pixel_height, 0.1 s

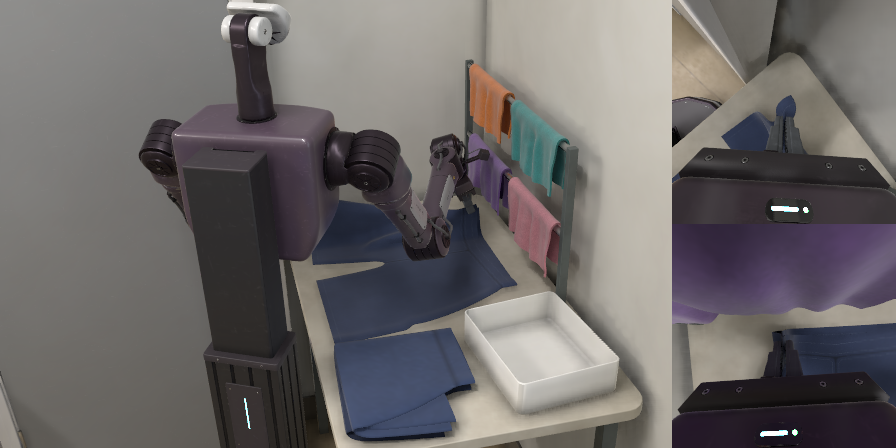R 298 997 1906, 33 93 17, 19 11 -98, 5. L -110 939 1917, -17 93 33, 59 -18 79, 3. Base. Camera 1081, -3 47 88, 100 7 0

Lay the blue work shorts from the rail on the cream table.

R469205092502500500499 L318192159500502492501 B500500500
